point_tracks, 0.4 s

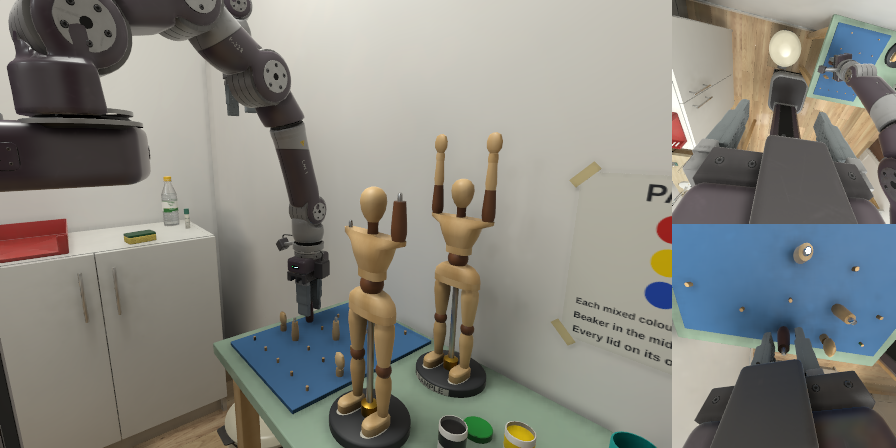R -60 188 820, 0 98 21, -52 18 -84, 31. L -229 -278 873, 0 98 21, 61 16 -77, 94. Base. Camera 400, 0 -98 -21
0: (307.7, 254.8, 0.795)
1: (314.9, 301.3, 0.841)
2: (302.0, 309.6, 0.798)
10: (237.8, 55.2, 0.848)
11: (250.8, 106.3, 0.829)
12: (231.5, 110.2, 0.917)
base: (0.000, 0.000, 0.000)

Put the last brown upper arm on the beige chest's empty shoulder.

0: (307.7, 263.2, 0.799)
1: (315.1, 309.0, 0.845)
2: (302.3, 317.7, 0.803)
10: (237.8, 55.2, 0.848)
11: (250.8, 106.3, 0.828)
12: (231.5, 110.2, 0.917)
